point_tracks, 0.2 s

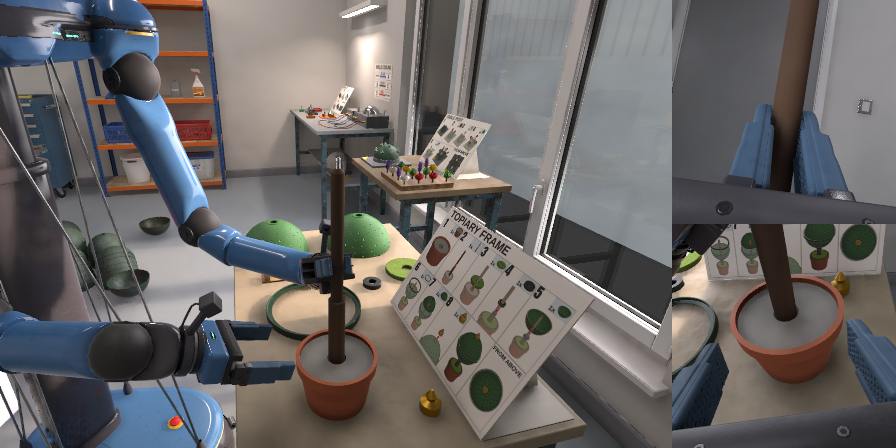R -102 207 635, 81 18 55, 48 34 -81, 94. L 2 69 639, 21 -16 -97, -97 9 -22, 21. Base. Camera 595, 1 -92 -39
0: (198.9, 349.5, 0.568)
1: (261.4, 329.6, 0.681)
2: (285.7, 371.7, 0.589)
10: (323.4, 268.6, 0.755)
11: (324.1, 266.5, 0.634)
12: (348.1, 263.8, 0.643)
base: (0.000, 0.000, 0.000)

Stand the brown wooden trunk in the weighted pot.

0: (198.9, 349.4, 0.568)
1: (261.4, 329.5, 0.681)
2: (285.7, 371.7, 0.589)
10: (323.5, 270.2, 0.756)
11: (330.3, 267.8, 0.638)
12: (342.3, 266.4, 0.642)
